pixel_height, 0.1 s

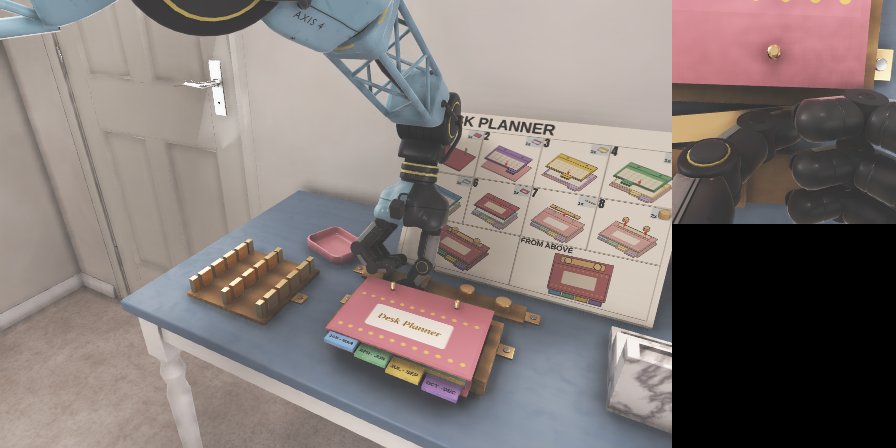R 101 423 598, -15 95 -28, -87 1 49, 0, tips 0 2 175, 30 14 132, 0 15 132, -30 14 132. Base. Camera 450, -1 46 89, 100 2 0

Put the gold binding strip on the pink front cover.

R394285022500500501500t500496503i500500500m500500500r500500500 B500500500
